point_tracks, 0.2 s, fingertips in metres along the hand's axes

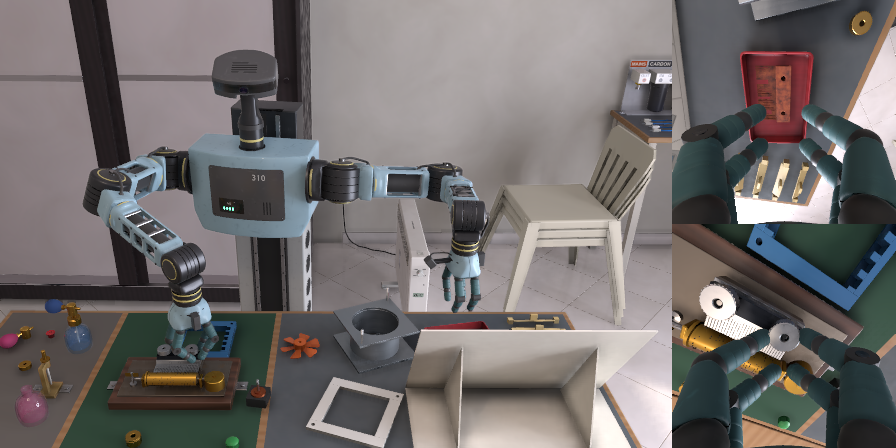R -305 275 1355, -1 89 45, 87 -22 45, 22, tips 18 -19 131, 19 20 131, -19 10 128, -19 -10 128. L 286 178 1464, 0 89 45, -19 -44 88, 31, tips 19 23 131, 19 -24 131, -19 -23 131, -19 23 131. Base. Camera 1733, 0 -89 -45
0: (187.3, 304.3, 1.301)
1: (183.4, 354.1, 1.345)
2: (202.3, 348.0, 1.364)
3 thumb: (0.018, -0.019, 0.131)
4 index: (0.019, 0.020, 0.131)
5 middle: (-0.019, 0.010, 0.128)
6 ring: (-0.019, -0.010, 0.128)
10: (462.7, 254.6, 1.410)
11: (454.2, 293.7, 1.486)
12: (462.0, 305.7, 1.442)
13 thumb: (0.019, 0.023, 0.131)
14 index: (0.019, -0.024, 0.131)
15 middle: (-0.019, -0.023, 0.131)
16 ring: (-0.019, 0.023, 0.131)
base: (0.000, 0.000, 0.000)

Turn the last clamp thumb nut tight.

0: (181.7, 304.8, 1.298)
1: (181.4, 351.1, 1.353)
2: (193.8, 351.7, 1.352)
3 thumb: (0.019, -0.014, 0.130)
4 index: (0.019, 0.012, 0.129)
5 middle: (-0.019, 0.014, 0.129)
6 ring: (-0.019, -0.013, 0.129)
10: (462.8, 254.7, 1.410)
11: (454.2, 293.8, 1.486)
12: (462.0, 305.8, 1.442)
14 index: (0.019, -0.023, 0.131)
